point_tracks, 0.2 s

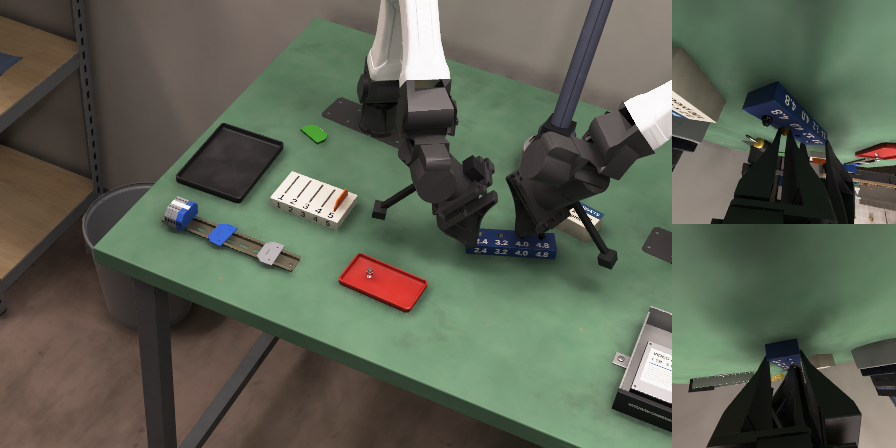R 207 14 1744, 66 57 49, 3 -67 74, 40. L 292 11 1743, -49 23 84, -71 45 -54, 9. Camera 1204, 6 -73 -68
0: (419.5, 187.3, 1.685)
1: (468.8, 245.4, 1.722)
2: (466.7, 219.3, 1.766)
10: (574.4, 211.9, 1.643)
11: (516.7, 234.4, 1.736)
12: (528.4, 225.9, 1.751)

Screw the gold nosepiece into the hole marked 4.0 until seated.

0: (419.5, 187.4, 1.685)
1: (468.7, 243.3, 1.725)
2: (466.9, 221.6, 1.762)
10: (574.1, 212.2, 1.642)
11: (518.5, 233.0, 1.738)
12: (526.6, 227.3, 1.749)
